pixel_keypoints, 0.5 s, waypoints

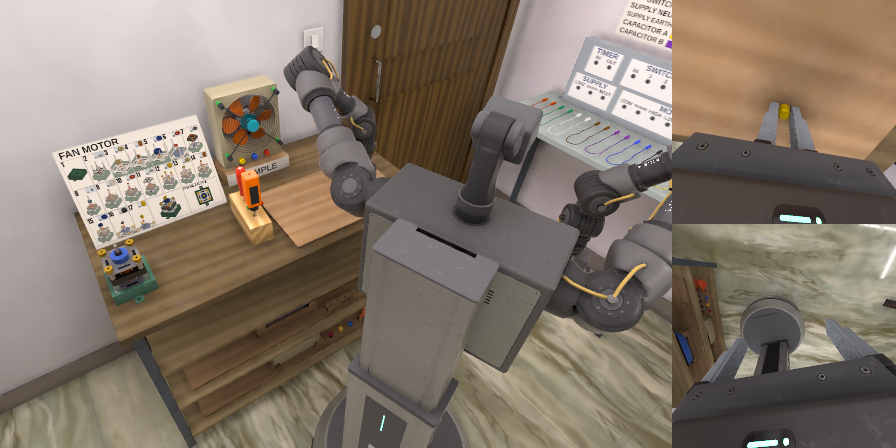R 560 145 1118, -3 74 68, 81 41 -42, 110. L 74 -96 1460, -2 74 68, 82 -37 43, 17. Base. Camera 1762, 2 -74 -67

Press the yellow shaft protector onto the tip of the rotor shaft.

R728533500 L520411493522452492516456495 B500500500
